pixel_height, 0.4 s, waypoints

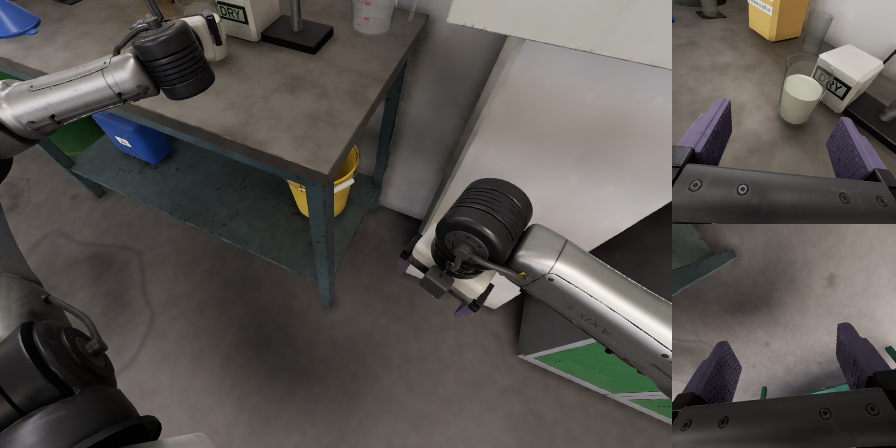R 153 436 163, 0 100 0, 74 0 -67, 94. L -264 250 539, -33 21 92, 94 0 34, 94. Base. Camera 1004, 0 85 53, 100 0 0

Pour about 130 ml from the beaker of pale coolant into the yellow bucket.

R434282567 L188032734500511500500 B500499500
